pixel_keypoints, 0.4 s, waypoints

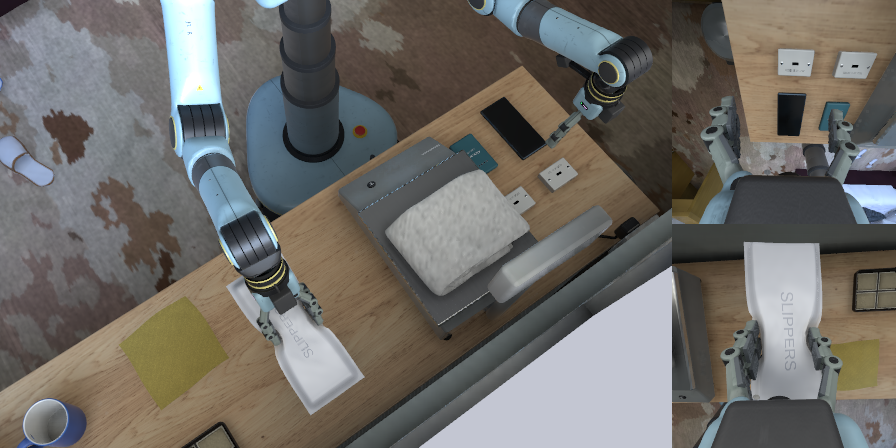R -69 171 1077, 24 65 73, -83 53 -20, 62. L 475 -190 1285, -1 34 94, -82 53 -21, 104. Camera 1262, 0 -37 -93

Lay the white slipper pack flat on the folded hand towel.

R435587493476629493438668494 L761306494
